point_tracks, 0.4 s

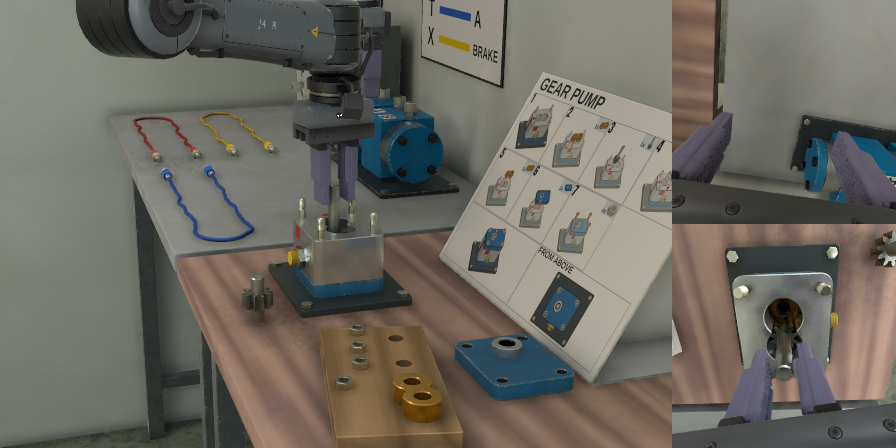R -2 -43 1342, 0 95 31, -90 14 -41, 26. L 39 -226 1634, 0 95 31, -29 -29 91, 94. Base. Camera 500, 0 -95 -31
0: (333.0, 101.0, 1.305)
1: (348.8, 188.6, 1.352)
2: (317.5, 192.9, 1.333)
10: (359.6, 6.6, 1.598)
11: (348.3, 76.8, 1.686)
12: (370.7, 88.6, 1.582)
base: (0.000, 0.000, 0.000)

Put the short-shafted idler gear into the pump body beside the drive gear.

0: (332.2, 82.4, 1.297)
1: (348.2, 171.3, 1.343)
2: (316.6, 175.2, 1.325)
10: (359.6, 6.6, 1.598)
11: (348.3, 76.7, 1.686)
12: (370.7, 88.5, 1.582)
